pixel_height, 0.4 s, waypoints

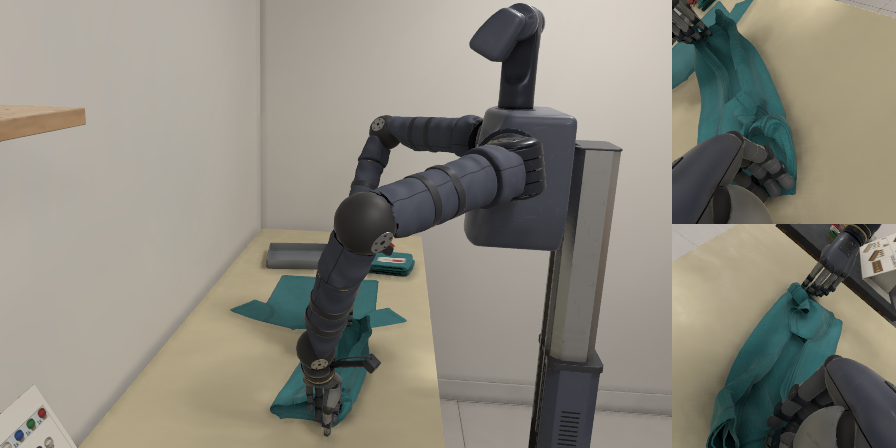R 47 648 1561, 1 100 6, -19 6 -98, 0, tips 15 39 124, 21 52 126, 3 49 124, -13 47 121, -27 49 109. L 5 709 1170, -1 100 -8, -15 -8 -99, 33, tips 15 -23 124, 21 -71 125, 4 -71 125, -12 -72 121, -27 -74 109. Base. Camera 726, 1 24 97, 100 -3 0

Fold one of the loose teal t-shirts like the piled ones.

R344308124508501498501t504530486i498482492m501494497r500500500l500500500 L328423015499500500501t500501499i500499500m500500501r500500500l500501500 B500500500
